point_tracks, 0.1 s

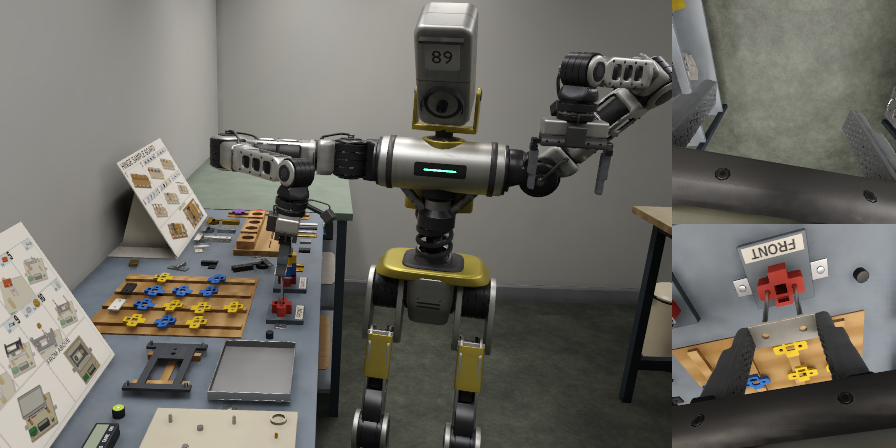R -118 90 1316, -17 94 29, 1 29 -96, 54. L 428 -73 1129, -4 96 29, 98 10 -19, 110. Base. Camera 595, 4 -96 -29
0: (289.1, 212.1, 1.282)
1: (282.3, 258.4, 1.352)
2: (279.7, 270.5, 1.281)
10: (573.7, 119.3, 1.094)
11: (600.6, 186.9, 1.116)
12: (527.7, 180.9, 1.141)
base: (0.000, 0.000, 0.000)

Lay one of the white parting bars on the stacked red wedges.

0: (290.2, 212.9, 1.283)
1: (283.4, 260.0, 1.348)
2: (281.3, 270.5, 1.287)
10: (573.6, 119.3, 1.094)
11: (600.5, 186.9, 1.116)
12: (527.6, 180.9, 1.141)
